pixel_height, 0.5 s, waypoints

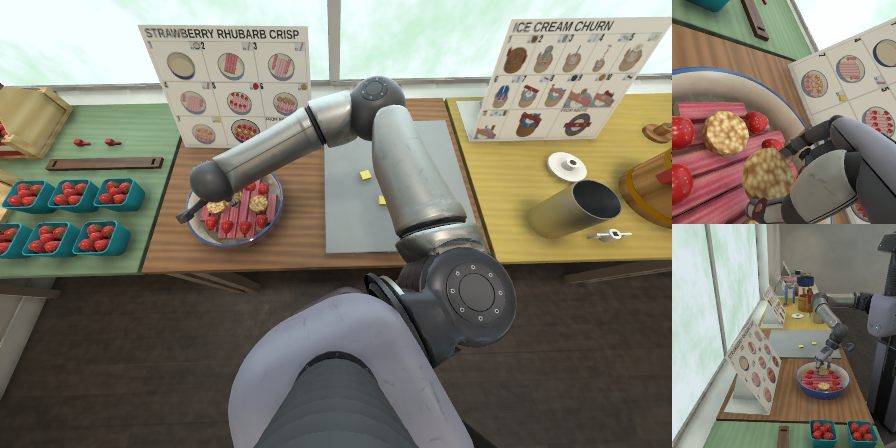R -272 502 293, 0 100 0, -52 0 85, 30, tips 12 9 105, 13 65 105, 5 38 53, -8 36 47. Base. Head -26 67. Camera 581, 0 92 39, 100 0 0

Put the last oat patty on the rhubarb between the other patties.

R237203035502499500485t501513499i500488498m500500500r500500500 B500500500 E500499
